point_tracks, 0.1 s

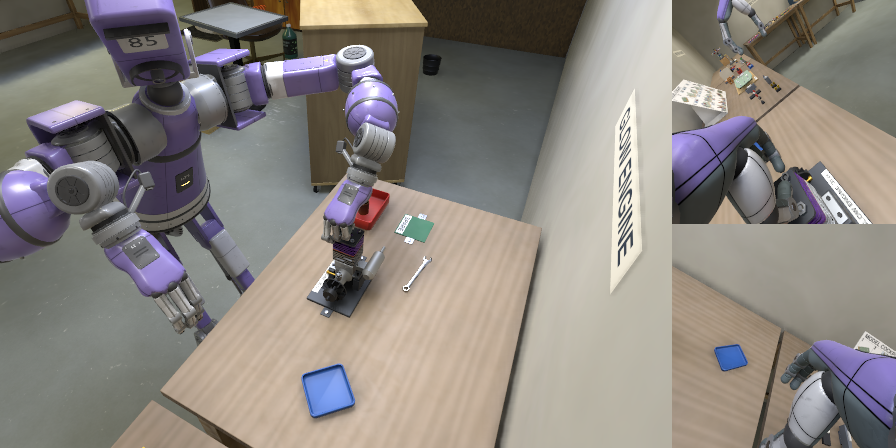R -256 127 653, 0 73 68, 78 42 -46, 69, tips 15 5 125, 21 89 125, 4 89 126, -12 89 122. L 8 30 907, 1 73 68, 58 -56 59, 5, tips 18 -32 106, 18 -61 108, 6 -44 65, -10 -41 58. Base. Camera 796, -1 -74 -68
0: (153.8, 250.5, 0.572)
1: (160.5, 288.1, 0.674)
2: (193.9, 316.0, 0.633)
3: (0.015, 0.005, 0.125)
4: (0.021, 0.089, 0.125)
5: (0.004, 0.089, 0.126)
6: (-0.012, 0.089, 0.122)
10: (338.2, 194.6, 0.825)
11: (341.9, 233.0, 0.914)
12: (335.4, 239.6, 0.899)
13: (0.018, -0.032, 0.106)
14: (0.018, -0.061, 0.108)
15: (0.006, -0.044, 0.065)
16: (-0.010, -0.041, 0.058)
base: (0.000, 0.000, 0.000)

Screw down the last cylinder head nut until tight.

0: (153.9, 250.6, 0.572)
1: (160.5, 288.2, 0.674)
2: (193.9, 316.2, 0.633)
6: (-0.012, 0.088, 0.122)
10: (338.3, 194.3, 0.826)
11: (339.9, 232.3, 0.916)
12: (337.3, 239.9, 0.899)
14: (0.018, -0.062, 0.108)
15: (0.006, -0.044, 0.071)
16: (-0.010, -0.040, 0.064)
